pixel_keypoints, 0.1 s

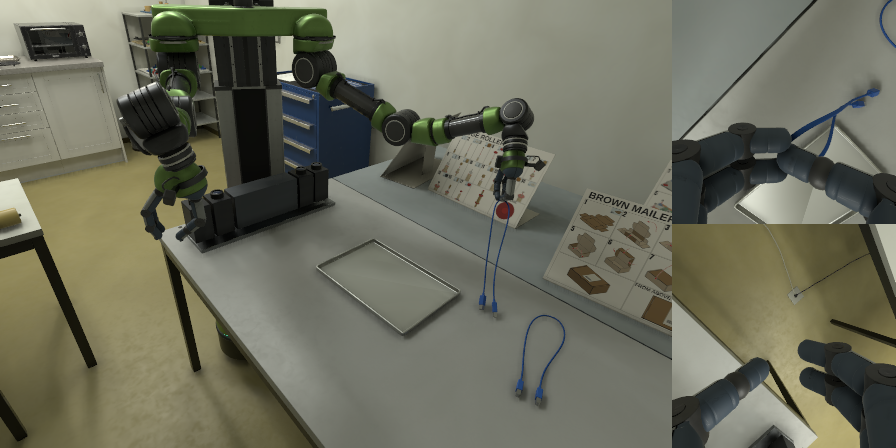R -324 15 765, -36 83 43, -92 -24 -31, 21, tips 0 -20 145, 12 19 147, -12 19 146. L 470 -64 1111, -3 85 52, -16 51 -85, 0, tips 0 4 128, 12 -4 130, -12 -4 130. Base. Camera 1479, 3 -86 -51

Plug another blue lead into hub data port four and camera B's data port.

R344413486t500500500i500500500m500499500 L676395490t500492495i500505496m500507496 B500500500
